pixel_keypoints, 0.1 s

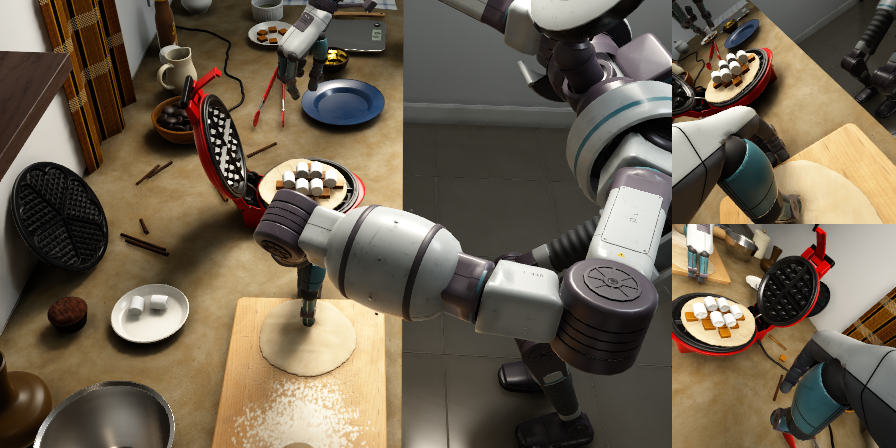R -70 -295 1599, 0 74 68, -77 43 -47, 13, tips 21 34 154, 23 81 155, 8 54 93. L -45 137 1289, -1 87 50, -3 50 -87, 51, tips 22 -21 153, 30 -89 153, 6 -96 153. Camera 999, 0 -74 -67

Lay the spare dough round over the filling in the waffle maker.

R465220500474290501460300499t500500500i500500500m500500500 L472527505473626513474605495t501481497i499513498m500509499
